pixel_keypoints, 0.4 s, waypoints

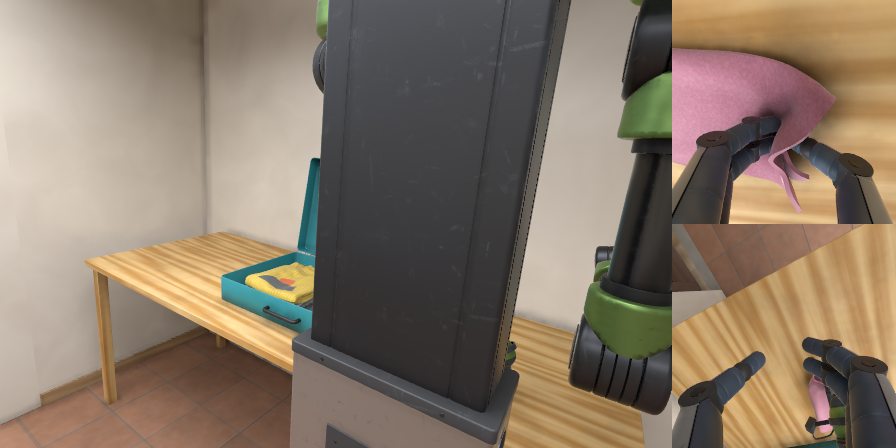R 614 281 855, -1 95 30, -81 16 -56, 38, tips 0 -28 146, 12 27 147, -12 27 147. L 396 429 1001, -12 95 29, 73 28 -63, 2, tips 0 8 140, 12 -11 144, -12 -11 144. Base. Camera 636, 6 -97 -23

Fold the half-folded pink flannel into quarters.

R782613501774679499765690503t500500500i500500500m500500500 L655684505648743507642740502t500481490i500518492m500518492 B500500500
